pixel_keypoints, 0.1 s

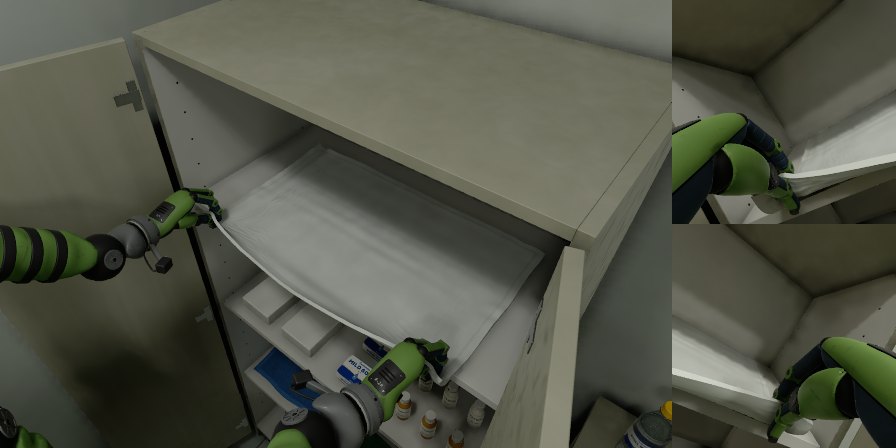R 139 223 741, 55 26 79, 58 -81 -13, 2, tips 15 31 146, 23 47 145, 6 49 144. L -256 -7 1002, 35 15 92, -36 93 -1, 0, tips 15 -35 147, 23 -50 143, 7 -50 143. Camera 1924, -3 -73 -68

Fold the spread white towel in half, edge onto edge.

R551707448580726456587713458t501516499i497489495m500494497 L325461466362492469365483470t501487499i497508497m500504498
